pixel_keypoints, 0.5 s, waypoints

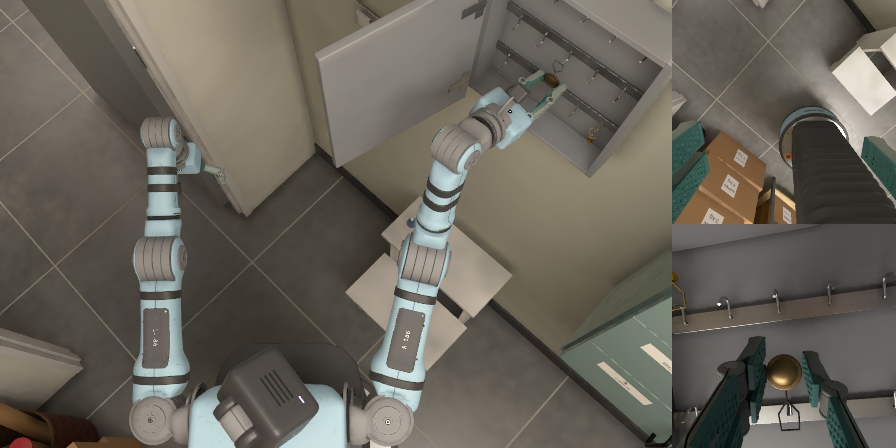R 357 -235 1067, 74 -51 44, -63 -75 19, 31. L -322 -96 1412, 7 34 94, 100 -2 -7, 120. Camera 2444, -7 -34 -94

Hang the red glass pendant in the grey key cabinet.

R668335514719304513700276512 L343402500
